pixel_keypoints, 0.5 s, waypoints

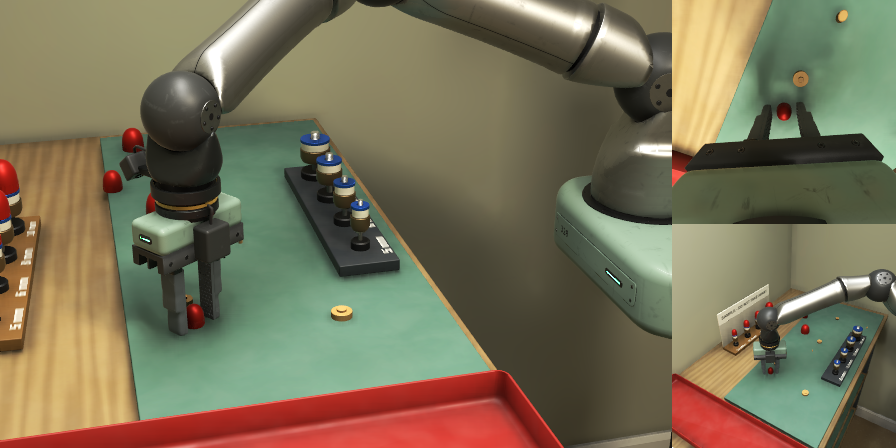R -149 95 1133, 0 91 41, 64 -31 70, 35. Camera 1435, -1 -91 -41

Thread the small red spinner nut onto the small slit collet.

R362446501363609511375598491
